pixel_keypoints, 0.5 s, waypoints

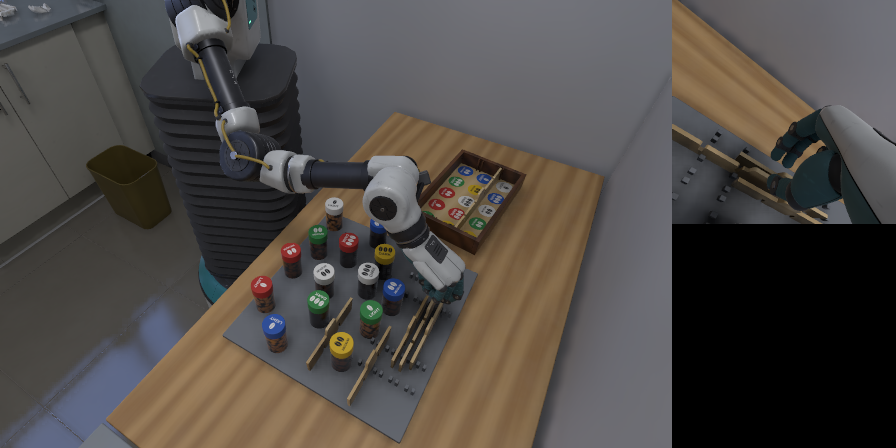R 182 121 788, 0 69 72, 86 37 -36, 13, tips 15 33 125, 24 61 125, 6 61 125, -10 40 66, -22 39 60. Base. Camera 757, 0 -69 -72

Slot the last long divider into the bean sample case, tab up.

R605556540585609537604621535t500500499i500500500m500500500r500500500l500500500 B500500500
